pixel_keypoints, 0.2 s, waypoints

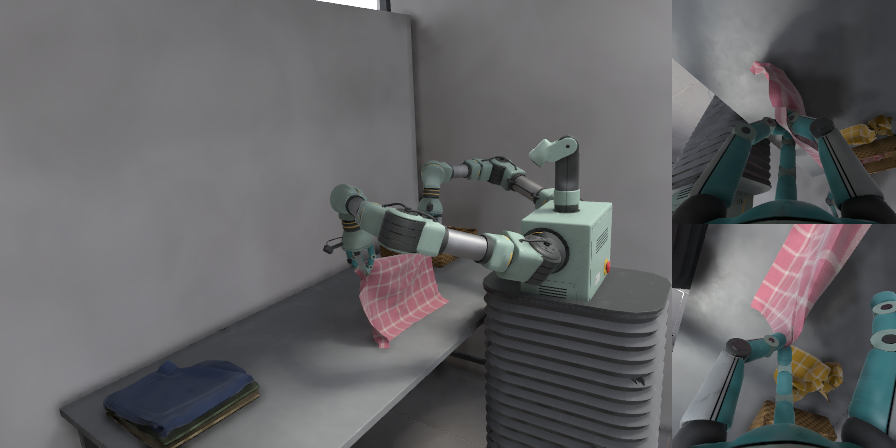R 324 57 1729, -8 100 3, -76 -8 65, 62, tips 0 -6 145, 86 50 138, -10 7 146. L 81 144 1442, 21 90 39, -80 -7 60, 0, tips 0 1 146, -8 -8 141, -11 1 146. Base. Camera 1492, -8 -97 -24

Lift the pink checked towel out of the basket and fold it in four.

R587477509593528512576526506t500509496i500500500m512492493 L513522510511573520531578500t500468473i477525468m540516461 B500500500
